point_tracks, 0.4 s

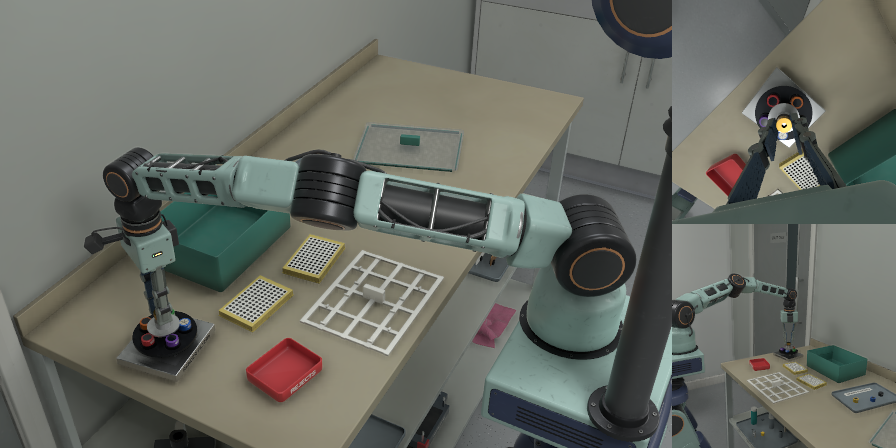R -312 148 1404, 2 80 59, -56 -49 67, 24. Base. Camera 1035, -3 -81 -59
0: (147.6, 253.9, 1.332)
1: (163.5, 313.9, 1.389)
2: (153.4, 300.1, 1.418)
base: (0.000, 0.000, 0.000)

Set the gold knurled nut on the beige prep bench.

0: (147.5, 253.7, 1.333)
1: (163.1, 312.8, 1.391)
2: (153.7, 301.2, 1.416)
